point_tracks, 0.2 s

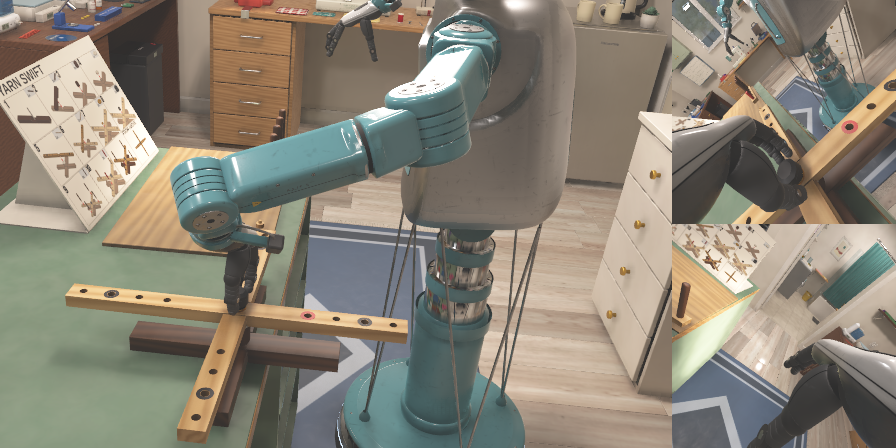R 42 -438 1783, -8 89 46, -98 -15 14, 96, tips 15 -12 123, 21 106 124, 4 106 125. L -136 97 960, -7 89 45, -12 44 -89, 40, tips 16 -19 124, 24 -74 126, 7 -74 125. Base. Camera 1436, 8 -89 -46
0: (355.3, 5.4, 1.728)
1: (373.3, 56.0, 1.775)
2: (329.2, 50.6, 1.791)
3: (0.015, -0.012, 0.123)
4: (0.021, 0.106, 0.124)
5: (0.004, 0.106, 0.125)
10: (237.9, 215.5, 0.906)
11: (231.7, 304.6, 0.933)
12: (242.2, 281.6, 0.987)
13: (0.016, -0.019, 0.124)
14: (0.024, -0.074, 0.126)
15: (0.007, -0.074, 0.125)
base: (0.000, 0.000, 0.000)

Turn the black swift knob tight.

10: (238.0, 215.2, 0.906)
11: (243.1, 303.8, 0.937)
12: (231.5, 281.4, 0.985)
14: (0.024, -0.073, 0.126)
15: (0.007, -0.075, 0.125)
